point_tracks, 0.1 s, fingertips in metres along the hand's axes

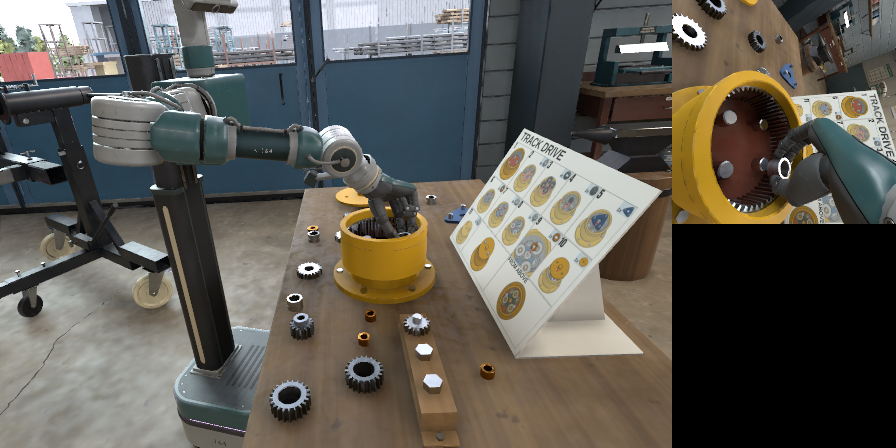R 128 22 789, 37 92 14, 60 -35 72, 22, tips 15 28 124, 24 63 125, 6 67 126, -10 43 56, -22 42 51. Base. Camera 453, -6 -91 -40
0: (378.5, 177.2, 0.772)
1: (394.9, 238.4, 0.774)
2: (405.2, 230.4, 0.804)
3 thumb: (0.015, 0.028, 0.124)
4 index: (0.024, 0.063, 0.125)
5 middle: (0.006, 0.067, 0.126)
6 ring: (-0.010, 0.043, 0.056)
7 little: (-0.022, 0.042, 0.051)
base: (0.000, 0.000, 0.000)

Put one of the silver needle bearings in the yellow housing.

0: (378.1, 178.4, 0.775)
1: (396.5, 237.9, 0.782)
2: (403.3, 232.7, 0.801)
3 thumb: (0.016, 0.042, 0.120)
4 index: (0.022, 0.059, 0.124)
5 middle: (0.006, 0.058, 0.123)
6 ring: (-0.011, 0.043, 0.055)
7 little: (-0.021, 0.041, 0.052)
